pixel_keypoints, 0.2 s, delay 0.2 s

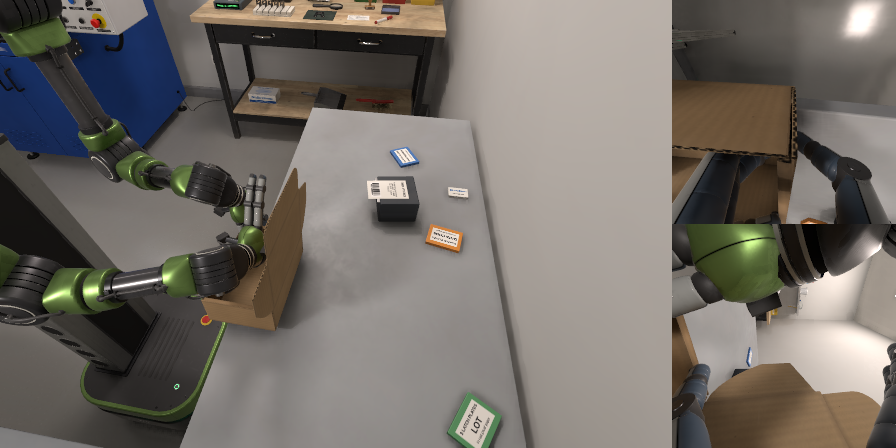R -148 -40 807, 28 -76 59, -14 -64 -76, 126, tips 0 -87 139, 12 102 128, -12 102 129. L -197 43 922, 31 77 56, 24 -63 74, 7, tips 0 16 145, 12 -9 146, -12 -8 145. Base. Camera 753, 0 -66 -75

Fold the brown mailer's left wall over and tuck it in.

R416540512445509510429447512t500469470i500500500m500500500 L406471503429521499426527506t500497500i500501499m500502499 B500500500
